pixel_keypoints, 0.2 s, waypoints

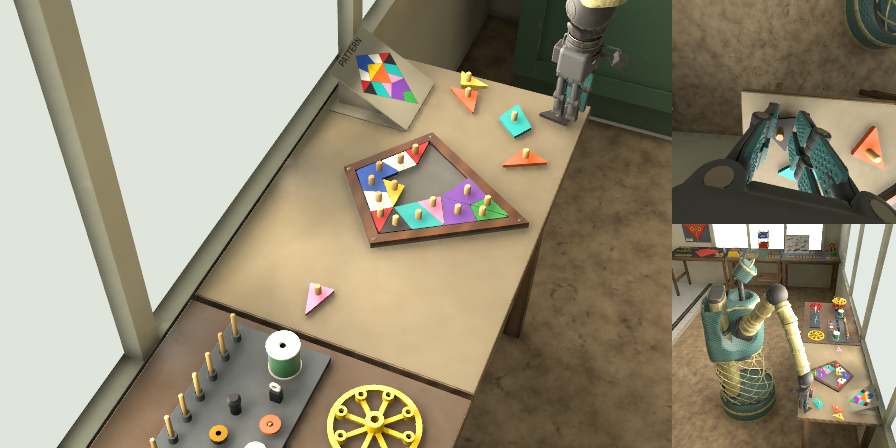R 458 -234 1876, 1 68 74, -59 60 -54, 24. Base. Camera 1281, -2 -67 -74

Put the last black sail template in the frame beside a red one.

R741254505733322502727333507 B500500500
